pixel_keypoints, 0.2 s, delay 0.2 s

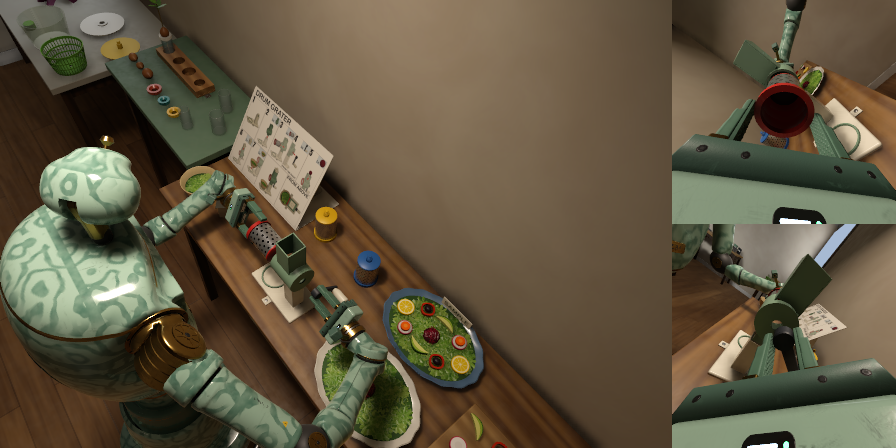R -45 183 1208, -61 -65 44, 54 -76 -37, 27. L -226 14 1341, 62 65 -44, -38 74 55, 77. Base. Camera 1275, 5 -60 -80

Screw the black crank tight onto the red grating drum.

R510655500478610498485597502 L406477489424532485433500491 B500500500
